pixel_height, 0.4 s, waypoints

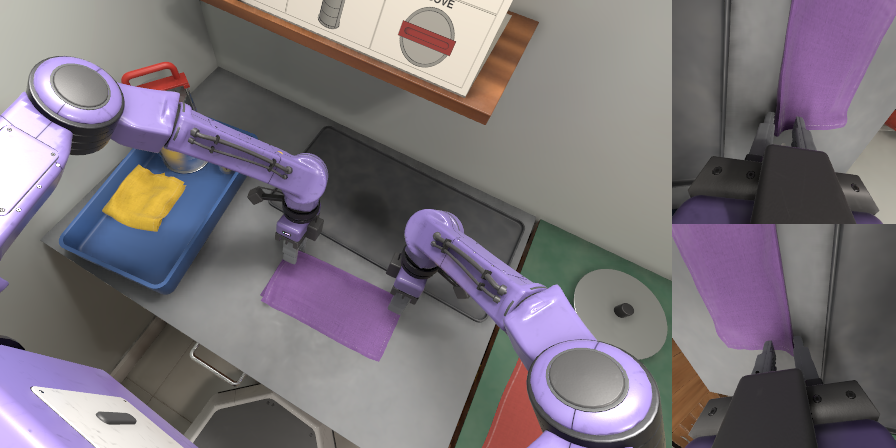R 157 772 221, -12 96 -25, 42 28 86, 28. L -56 772 324, -12 96 -25, -42 -28 -86, 28. Base. Camera 798, 4 89 45, 100 -4 0

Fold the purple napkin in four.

R404289056511506494500 L296239055511500495500 B500500500
